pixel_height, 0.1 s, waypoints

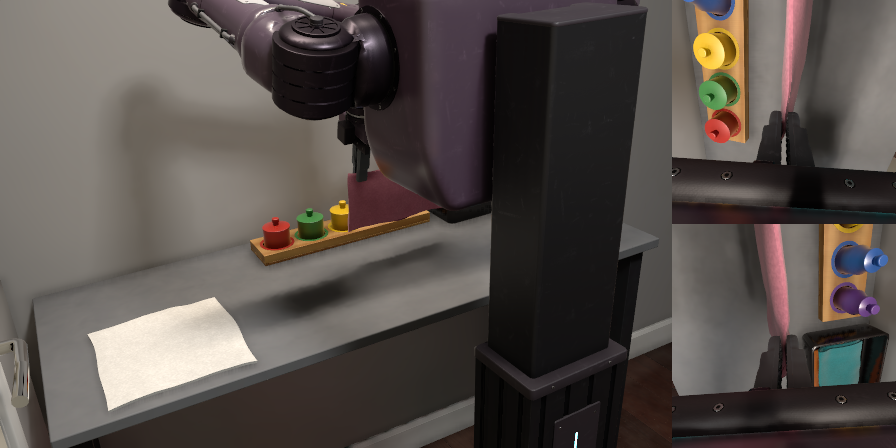R 181 439 1294, -10 98 19, -43 -21 88, 4. L 17 438 1214, -9 98 19, 43 21 -88, 4. Base. Camera 646, -3 41 91, 100 7 0

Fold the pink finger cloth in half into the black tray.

R447151208498501499501 L369168208498500498499
